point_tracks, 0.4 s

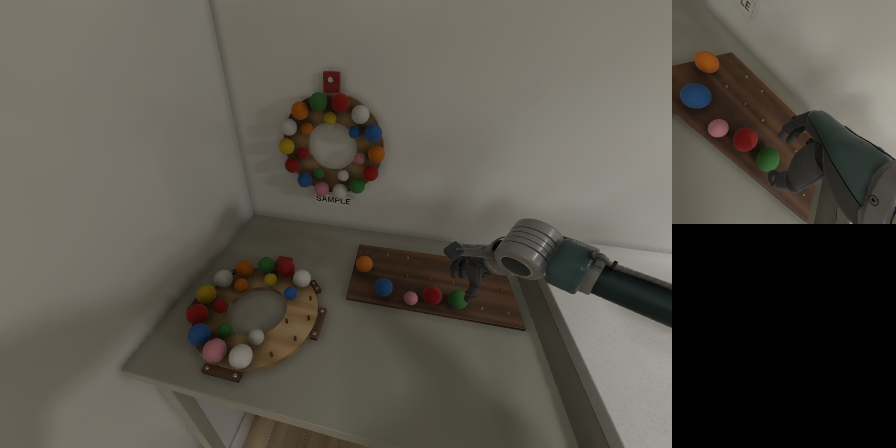R 282 134 638, 0 81 59, 5 -59 81, 52, tips 15 13 125, 24 80 126, 6 80 125, -10 40 66, -21 39 60. Base. Head -7 36. Camera 560, 0 -81 -58
0: (478.0, 241.6, 0.567)
1: (467.4, 296.2, 0.609)
2: (457.3, 271.6, 0.667)
3: (0.015, 0.013, 0.125)
4: (0.024, 0.080, 0.126)
5: (0.006, 0.080, 0.125)
6: (-0.010, 0.040, 0.066)
7: (-0.021, 0.039, 0.060)
base: (0.000, 0.000, 0.000)
head: (-0.130, 0.620)

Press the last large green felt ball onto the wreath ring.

0: (475.9, 248.6, 0.575)
1: (465.6, 301.9, 0.617)
2: (455.8, 277.1, 0.675)
